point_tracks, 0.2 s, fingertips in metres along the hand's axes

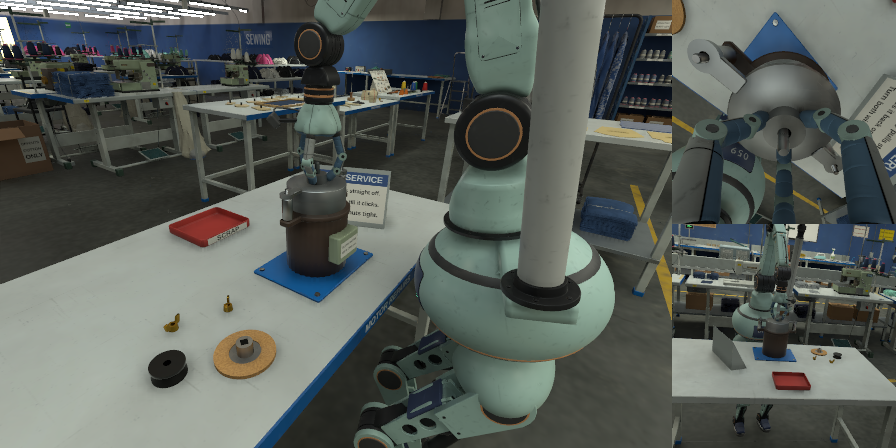R -41 -108 763, -4 90 44, 32 -40 86, 35, tips 0 -25 146, 23 13 146, -22 13 147. Base. Camera 467, 3 -90 -44
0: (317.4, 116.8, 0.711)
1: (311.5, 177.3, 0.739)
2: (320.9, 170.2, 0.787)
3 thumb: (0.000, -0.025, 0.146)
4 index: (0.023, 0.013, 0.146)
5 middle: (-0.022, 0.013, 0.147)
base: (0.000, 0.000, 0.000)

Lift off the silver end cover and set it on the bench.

0: (317.6, 108.4, 0.703)
1: (313.0, 168.9, 0.738)
2: (319.9, 164.0, 0.773)
3 thumb: (0.000, -0.003, 0.135)
4 index: (-0.004, -0.003, 0.130)
5 middle: (0.005, -0.003, 0.130)
